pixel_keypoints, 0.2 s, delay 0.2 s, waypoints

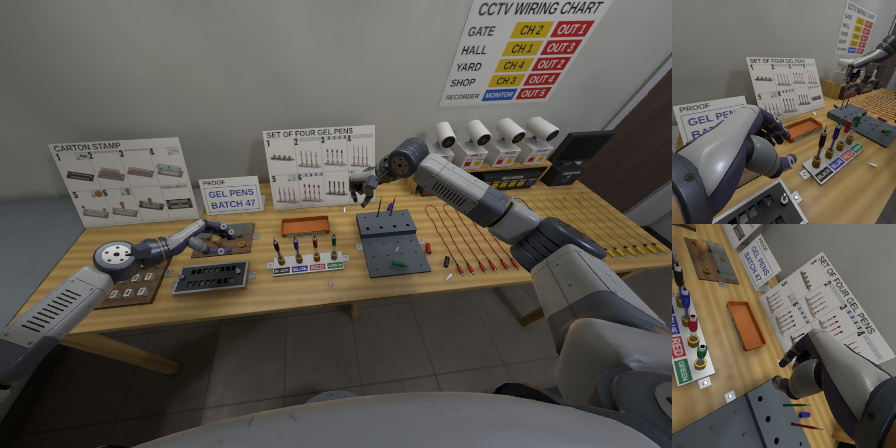R 73 -71 693, -2 65 76, -71 -54 45, 6, tips 15 31 125, 15 62 126, 6 44 74, -10 40 66, -22 39 59. L -297 52 621, 72 36 59, -13 91 -39, 24, tips 15 -27 124, 21 -66 126, 4 -66 126, -12 -67 122, -27 -69 109. Base. Head -7 49. Camera 655, 0 -66 -75

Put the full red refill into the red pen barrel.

R558406562551455561546450553t500500500i500501500m500500499r500500500l500500500 L344503498389540496395514502t500500500i500500500m500500500r500500500l500500500 B500500500
